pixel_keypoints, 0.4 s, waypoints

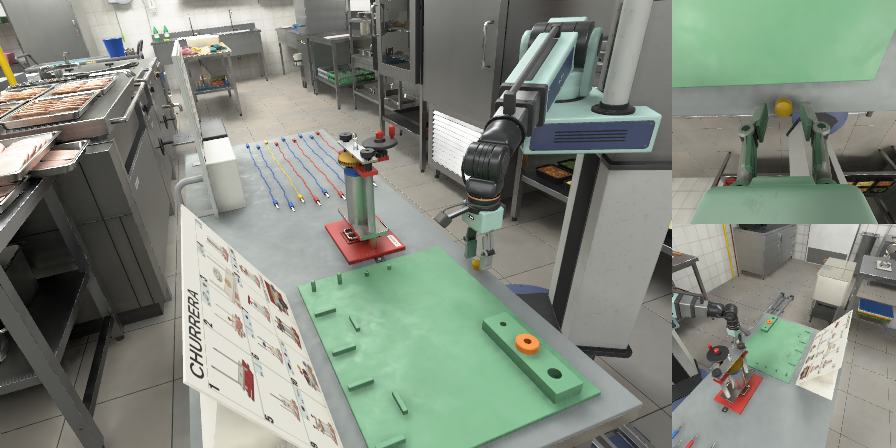R 316 75 915, 9 87 49, -33 -44 84, 42. Base. Camera 568, -9 -87 -49

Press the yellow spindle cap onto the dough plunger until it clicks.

R644482505649564505632543505
